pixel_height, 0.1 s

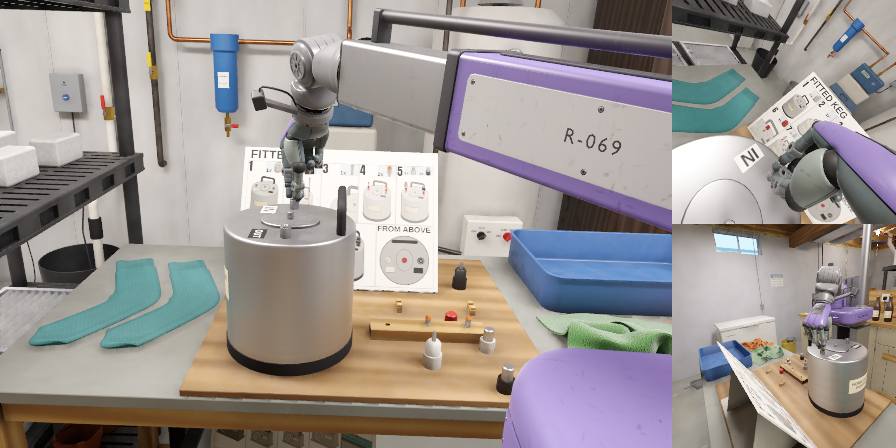R -61 232 845, 4 99 -12, -29 13 95, 0, tips 15 39 122, 24 56 122, 6 51 122, -8 29 69, -18 31 60. Base. Camera 490, 1 32 95, 100 -3 0

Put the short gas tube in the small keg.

R295191257500500500502t500499499i500501500m500502500r499500500l500500500 B500500500
